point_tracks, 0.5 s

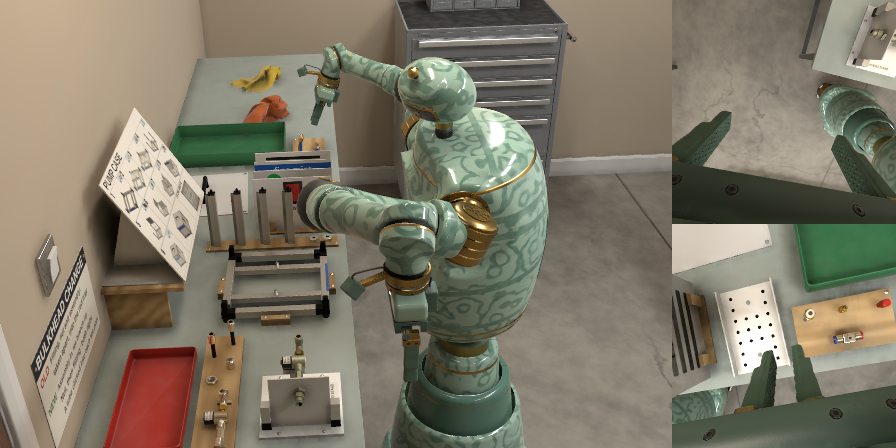R -66 -327 2467, -32 82 47, -7 -52 85, 18. L 107 190 1218, 3 85 52, -5 -52 85, 110. Base. Camera 1187, -3 -85 -52
0: (325.8, 83.7, 2.410)
1: (314.1, 120.9, 2.450)
2: (313.5, 115.9, 2.483)
10: (405.8, 283.0, 1.156)
11: (399.5, 319.8, 1.274)
12: (410.1, 375.0, 1.163)
base: (0.000, 0.000, 0.000)

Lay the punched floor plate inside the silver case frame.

0: (327.0, 113.4, 2.462)
1: (315.3, 149.4, 2.502)
2: (314.7, 144.2, 2.534)
10: (405.7, 283.1, 1.156)
11: (399.5, 319.9, 1.274)
12: (410.0, 375.1, 1.163)
